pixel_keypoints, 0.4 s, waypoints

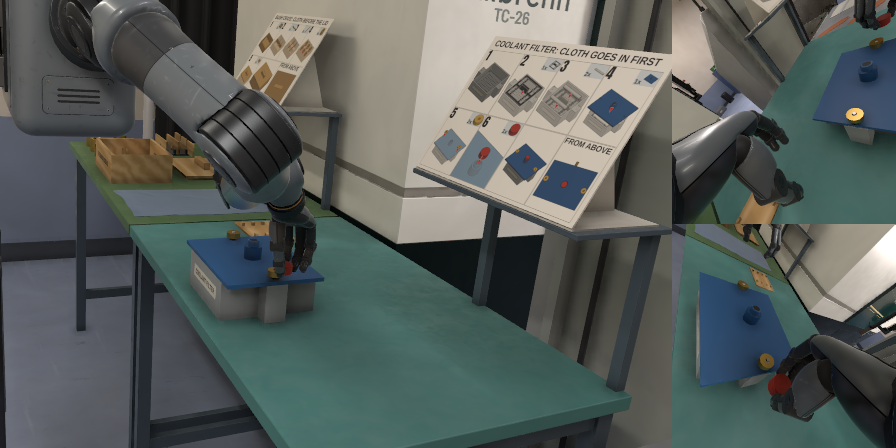R -92 74 1283, -9 96 28, 32 -24 92, 23, tips 16 26 123, 25 68 125, 6 64 125, -14 60 121. L -233 -91 1657, -9 95 28, -99 -13 11, 60, tips 16 -8 124, 27 -85 125, 6 -85 125, -16 -85 121. Base. Camera 1366, 10 -96 -28

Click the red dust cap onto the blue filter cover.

R436430555429524559434517548t502515496i499491498m500494498r500500500 L402364500385437500415442500t500500500i500500500m500500500r500499500 B500500500
